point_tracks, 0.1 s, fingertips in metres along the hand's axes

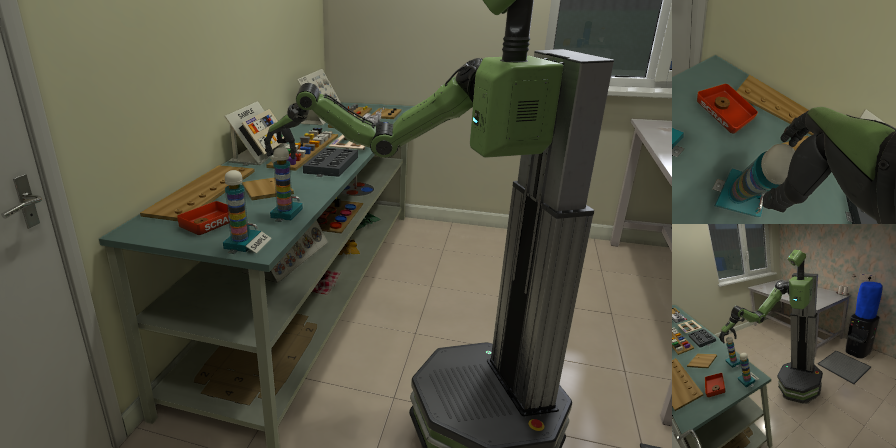R -183 -236 1763, 2 91 42, -88 -19 45, 76, tips 15 1 124, 24 92 126, 6 92 125, -10 40 65. Base. Camera 741, -2 -91 -42
0: (278.1, 117.0, 1.712)
1: (292.5, 154.4, 1.741)
2: (268.7, 150.7, 1.784)
3 thumb: (0.015, 0.001, 0.124)
4 index: (0.024, 0.092, 0.126)
5 middle: (0.006, 0.092, 0.125)
6 ring: (-0.010, 0.040, 0.065)
base: (0.000, 0.000, 0.000)

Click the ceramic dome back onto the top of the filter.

0: (277.5, 110.9, 1.705)
1: (291.9, 148.6, 1.734)
2: (268.1, 145.0, 1.777)
